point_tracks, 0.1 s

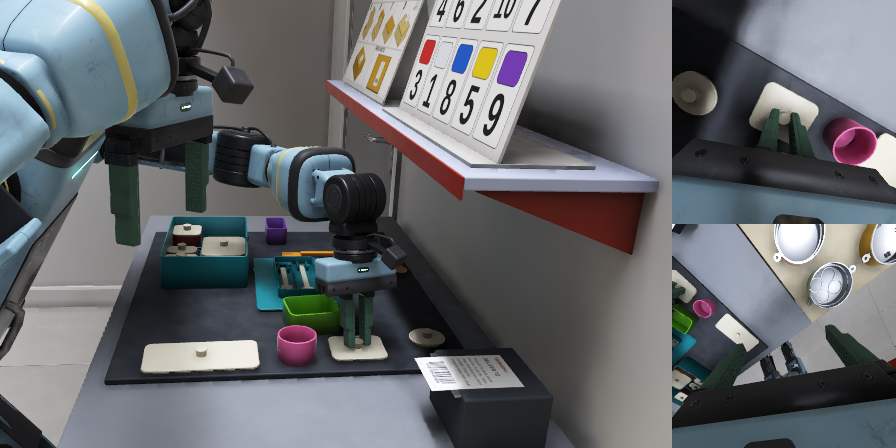R -167 -9 632, -6 95 30, -30 27 -91, 110. L 32 168 959, 3 99 14, -91 8 -40, 15. Base. Camera 1330, 5 -95 -30
0: (161.5, 88.8, 0.596)
1: (197.2, 198.2, 0.691)
2: (123.9, 232.1, 0.572)
10: (354.7, 256.8, 0.943)
11: (345.8, 338.2, 0.952)
12: (366.8, 334.7, 0.966)
base: (0.000, 0.000, 0.000)

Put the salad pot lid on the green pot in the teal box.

10: (355.0, 249.7, 0.940)
11: (350.7, 330.8, 0.952)
12: (362.9, 328.8, 0.960)
